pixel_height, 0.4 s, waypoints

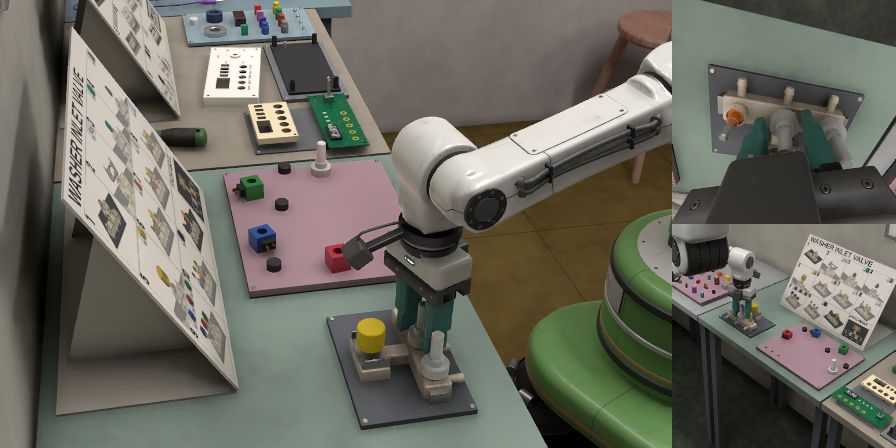R 112 705 855, 0 100 0, 56 0 -83, 39. Base. Camera 744, 1 55 84, 100 -2 0

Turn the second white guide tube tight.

R421329038500497500502 B500500500
